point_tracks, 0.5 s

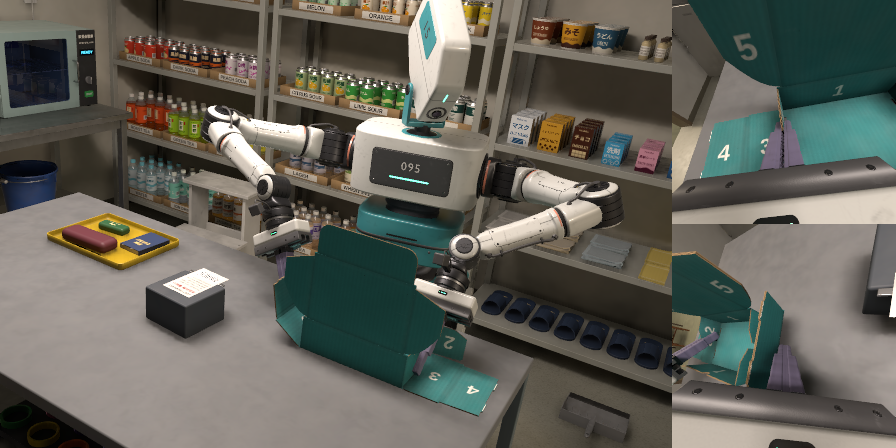R -93 166 1375, 18 95 -27, -78 30 54, 0. L 150 272 1240, -44 83 -35, -86 -27 43, 3. Base. Camera 718, 9 -92 -37
0: (282.5, 247.2, 1.408)
1: (294.8, 300.3, 1.370)
2: (287.7, 302.5, 1.381)
10: (437.4, 310.5, 1.282)
11: (408.1, 363.6, 1.245)
12: (418.9, 367.9, 1.235)
base: (0.000, 0.000, 0.000)

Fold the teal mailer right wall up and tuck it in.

0: (284.7, 245.6, 1.402)
1: (302.6, 295.6, 1.354)
2: (296.0, 299.3, 1.365)
10: (435.8, 315.8, 1.286)
11: (406.9, 369.3, 1.252)
12: (418.1, 373.7, 1.241)
